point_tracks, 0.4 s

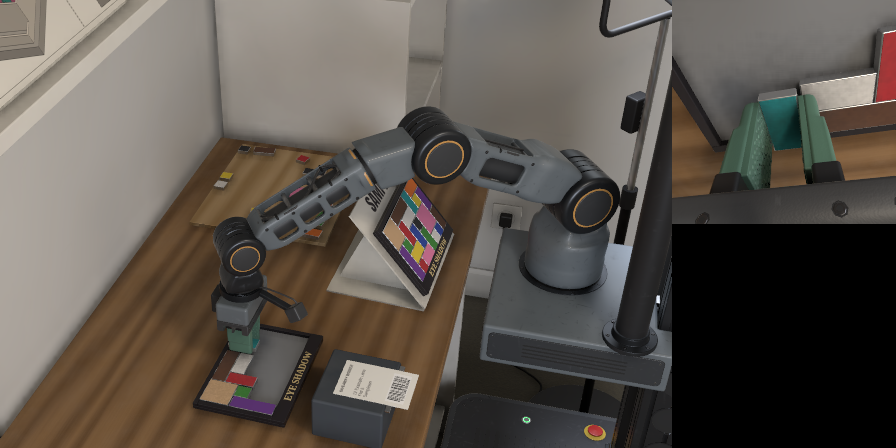R -151 189 1616, -1 82 57, -28 54 -79, 22. Base. Camera 1111, 1 -82 -57
0: (240.2, 280.0, 1.548)
1: (247.9, 329.3, 1.633)
2: (238.9, 345.7, 1.599)
base: (0.000, 0.000, 0.000)

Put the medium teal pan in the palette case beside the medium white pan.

0: (239.6, 283.5, 1.551)
1: (245.1, 336.8, 1.627)
2: (240.8, 344.6, 1.611)
